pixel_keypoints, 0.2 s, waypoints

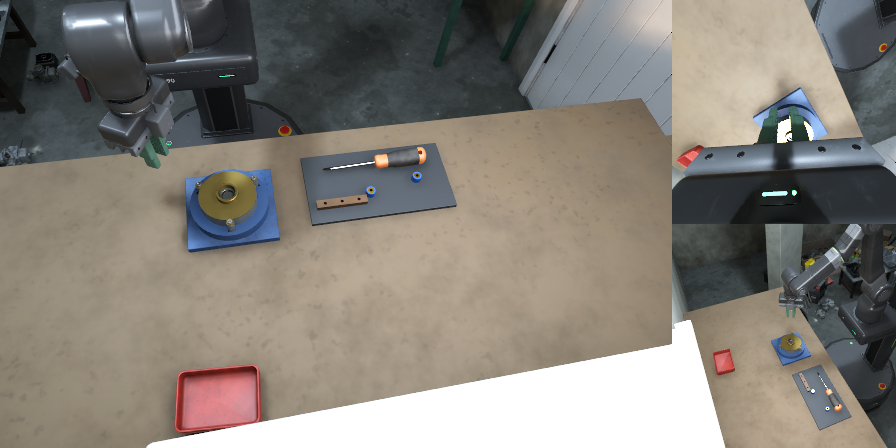R -287 -111 736, -6 47 88, 31 -83 46, 16. Base. Camera 750, 6 -47 -88

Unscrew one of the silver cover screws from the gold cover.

R325339530336422528355402523 B500500500
